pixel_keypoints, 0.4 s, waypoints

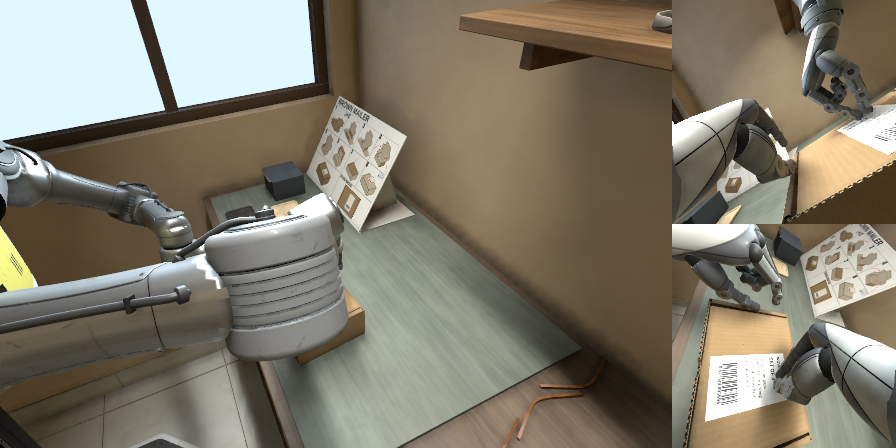R -27 133 844, 4 90 43, 10 -43 90, 0, tips 17 39 133, 19 54 134, 7 47 74, -11 44 66. L -115 68 922, 69 33 64, -56 81 18, 12, tips 15 -32 134, 17 -72 135, 7 -47 80, -11 -44 71. Base. Camera 690, -6 -82 -58

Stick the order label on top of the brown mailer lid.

R460533476t504521491i504482491m500500497r500501497 L409520504446555505456531502t498515501i500500500m500500499r500500499 B500500500
